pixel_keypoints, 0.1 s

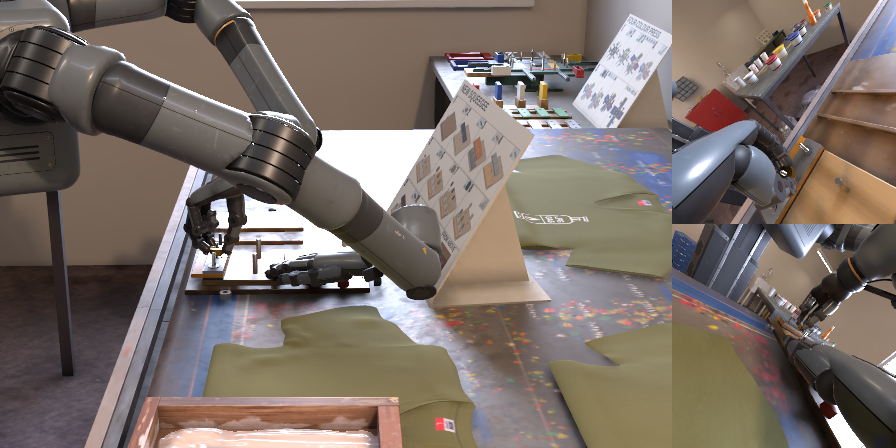R -25 136 1745, -25 85 46, -79 -45 42, 29, tips 58 103 74, 33 143 96, 6 154 101, -22 144 97. L -190 33 1810, -1 95 30, 91 13 -38, 15, tips 17 -32 123, 25 -62 124, 6 -64 124, -13 -41 57. Base. Camera 657, 0 -95 -32

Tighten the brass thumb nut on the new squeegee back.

R501534501492640502475624499i500500501m499491509r500499500 L381422499386531499379527501t503474490i499512495m500513495r500498499 B500500500
